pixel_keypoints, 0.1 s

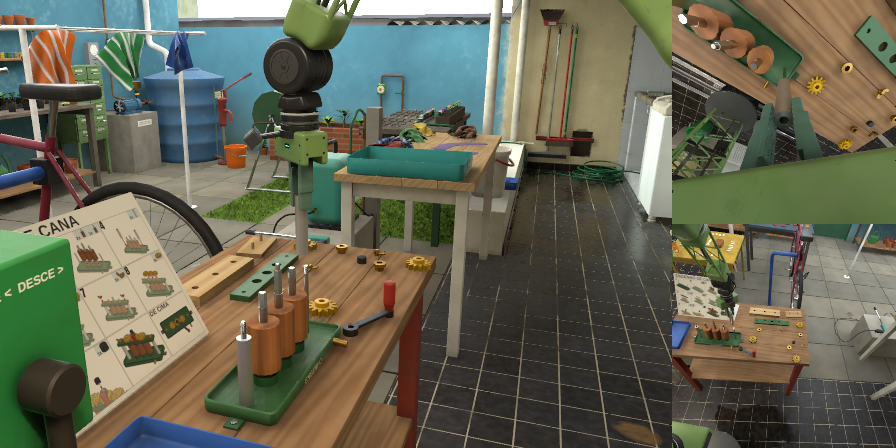R -61 -26 1024, 0 96 29, -50 -25 83, 21. Base. Camera 524, 0 -96 -29

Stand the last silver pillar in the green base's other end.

R465382505469485514464481497 B500500500
